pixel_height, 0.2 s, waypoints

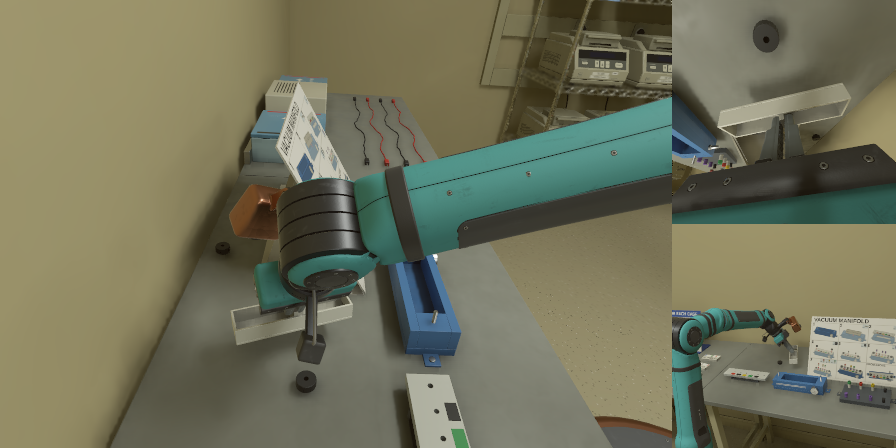R -35 386 418, -17 85 50, -94 2 -35, 5. Base. Camera 468, 3 52 86, 100 -6 0

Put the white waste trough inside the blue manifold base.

R327313093494479497495 B500500500
